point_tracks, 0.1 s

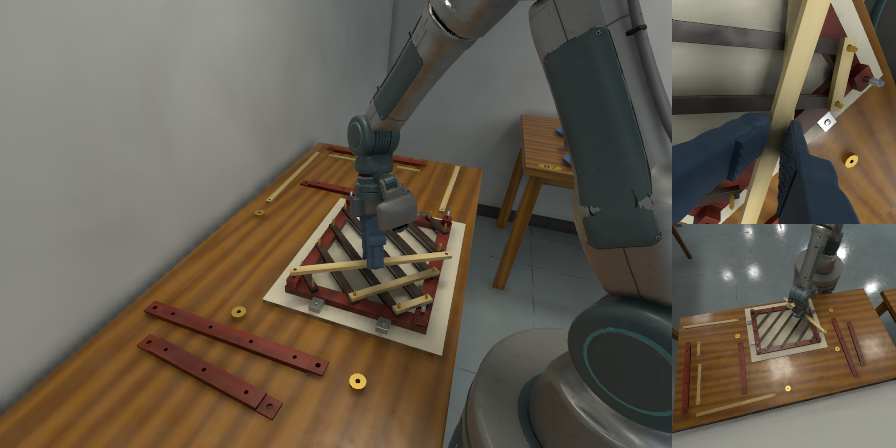R 78 76 743, 4 97 25, 19 24 -95, 14. Base. Camera 576, 2 -83 -56
0: (372.9, 202.4, 0.713)
1: (371.3, 258.2, 0.759)
2: (376.1, 263.9, 0.727)
base: (0.000, 0.000, 0.000)

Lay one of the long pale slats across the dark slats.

0: (376.0, 197.1, 0.752)
1: (377.5, 250.7, 0.796)
2: (383.7, 254.5, 0.770)
